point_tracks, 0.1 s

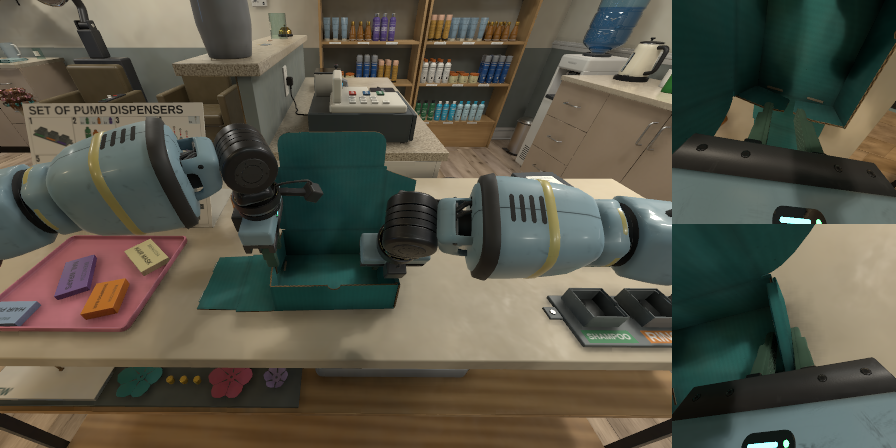R 96 83 541, -1 39 92, 100 0 1, 21. L -118 53 498, 0 66 75, 2 75 -66, 31. Base. Camera 1226, 0 -78 -62
0: (394.8, 245.1, 0.431)
1: (371.7, 263.1, 0.541)
2: (391.7, 263.1, 0.541)
10: (259.3, 206.0, 0.408)
11: (271.2, 262.4, 0.481)
12: (274.8, 240.5, 0.514)
base: (0.000, 0.000, 0.000)

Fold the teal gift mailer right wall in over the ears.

0: (397.4, 246.0, 0.433)
1: (376.8, 263.8, 0.544)
2: (391.9, 263.7, 0.544)
10: (260.4, 209.4, 0.413)
11: (271.6, 265.4, 0.485)
12: (275.2, 243.4, 0.519)
